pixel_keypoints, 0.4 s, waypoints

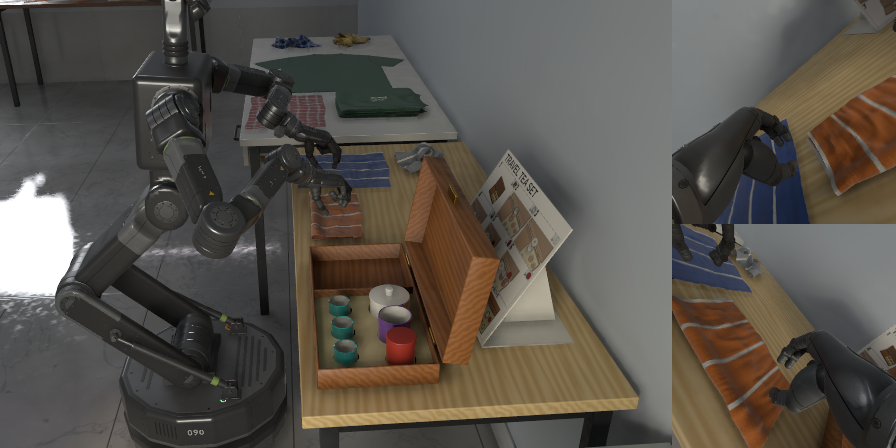R -6 -47 1864, 24 82 52, 82 -46 34, 38, tips 15 20 124, 24 73 125, 7 73 125, -10 40 66, -21 39 59. L -28 -172 2076, 29 85 44, -96 27 11, 29, tips 15 -25 124, 24 -69 125, 6 -69 125, -10 -40 66, -21 -39 60. Base. Camera 870, -1 -89 -45

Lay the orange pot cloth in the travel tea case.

R490410509489478505506460514t500497500i500503500m500504500r500500500l500500500 L486346509488404508501400509t500501500i500500500m500499500r500500500l500500500 B500500500
